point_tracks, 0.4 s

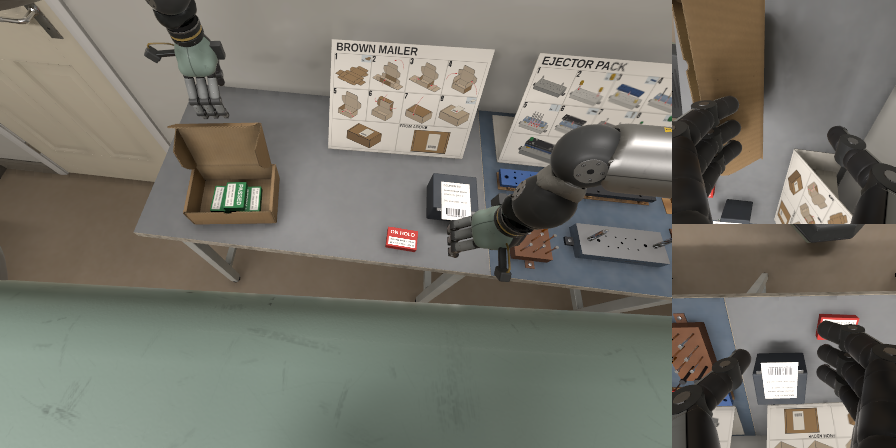R 290 41 663, 0 31 95, -100 -6 2, 61, tips 0 -40 145, 23 38 147, 0 38 147, -23 38 147. L -273 -294 725, 1 38 92, -1 -92 38, 80, tips 0 50 145, 23 -48 147, 0 -48 147, -23 -48 146. Base. Head 3 66. Camera 821, 0 -41 -91
0: (501.9, 225.2, 0.549)
1: (492.7, 243.9, 0.662)
2: (453.9, 241.6, 0.663)
3: (0.000, -0.040, 0.145)
4: (0.023, 0.038, 0.147)
5: (0.000, 0.038, 0.147)
6: (-0.023, 0.038, 0.147)
10: (193.8, 48.0, 0.614)
11: (218.7, 78.4, 0.744)
12: (213.1, 112.0, 0.706)
13: (0.000, 0.050, 0.145)
14: (0.023, -0.048, 0.147)
15: (0.000, -0.048, 0.147)
16: (-0.023, -0.048, 0.146)
base: (0.000, 0.000, 0.000)
head: (0.054, 1.144)

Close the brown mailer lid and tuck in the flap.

0: (501.3, 225.7, 0.547)
1: (492.5, 244.3, 0.660)
2: (453.1, 241.9, 0.662)
4: (0.023, 0.039, 0.147)
5: (0.000, 0.039, 0.147)
6: (-0.023, 0.039, 0.147)
10: (193.3, 87.7, 0.615)
11: (218.3, 115.6, 0.744)
12: (211.2, 148.9, 0.699)
13: (0.000, 0.051, 0.144)
base: (0.000, 0.000, -0.001)
head: (0.052, 1.141)
